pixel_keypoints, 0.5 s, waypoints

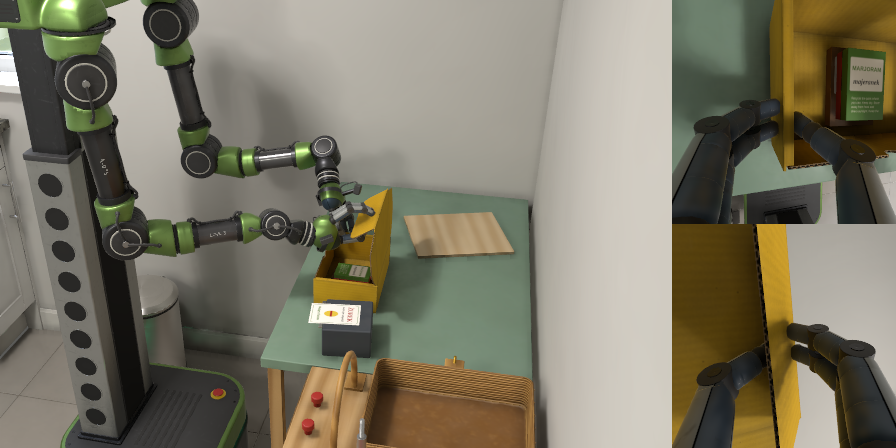R 83 -17 1861, 94 -35 -1, -32 -85 -41, 0, tips 0 -6 142, 12 10 145, -12 12 146. L 29 33 2055, 34 92 19, -28 29 -91, 5, tips 0 11 144, 12 -11 146, -12 -11 146. Base. Camera 1905, 1 -87 -49

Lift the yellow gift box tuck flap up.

R483501494532490499530480498t500499500i500501500m500501500 L495455500509518502511515498t500483492i500514494m500513494 B500500500
